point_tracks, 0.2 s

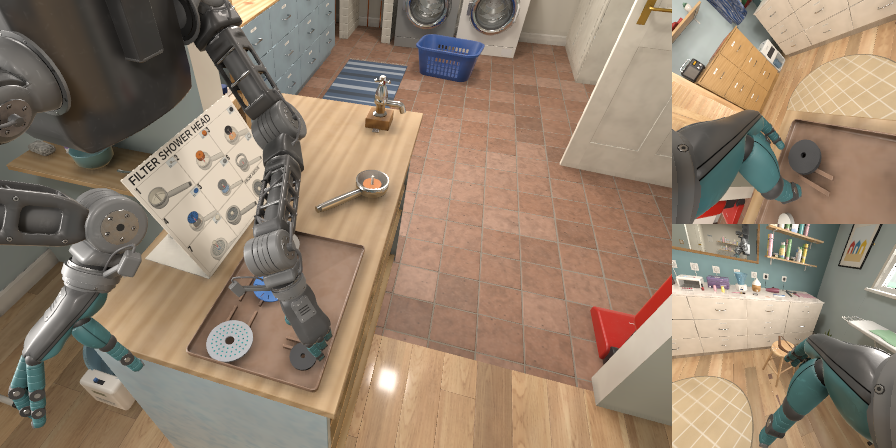R -321 213 524, 20 90 38, -79 38 -48, 96, tips 15 -12 123, 21 106 124, 4 106 125, -13 107 122. L -54 237 818, 6 57 82, -59 -64 49, 38, tips 15 -10 125, 15 -83 125, 7 -44 74, -10 -40 66. Base. Camera 784, 0 -72 -69
0: (43.2, 311.9, 0.478)
1: (133.6, 362.7, 0.552)
2: (36.6, 414.4, 0.497)
3: (0.015, -0.012, 0.123)
4: (0.021, 0.106, 0.124)
5: (0.004, 0.106, 0.125)
6: (-0.013, 0.107, 0.122)
10: (300.7, 317.8, 0.719)
11: (300.6, 328.9, 0.832)
12: (316.7, 351.6, 0.803)
13: (0.015, -0.010, 0.125)
14: (0.015, -0.083, 0.125)
15: (0.007, -0.044, 0.074)
16: (-0.010, -0.040, 0.066)
base: (0.000, 0.000, 0.000)

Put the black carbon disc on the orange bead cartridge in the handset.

10: (299.9, 319.6, 0.718)
11: (298.9, 329.3, 0.832)
12: (316.8, 354.6, 0.800)
13: (0.015, -0.006, 0.125)
14: (0.015, -0.088, 0.125)
15: (0.007, -0.044, 0.073)
16: (-0.010, -0.041, 0.066)
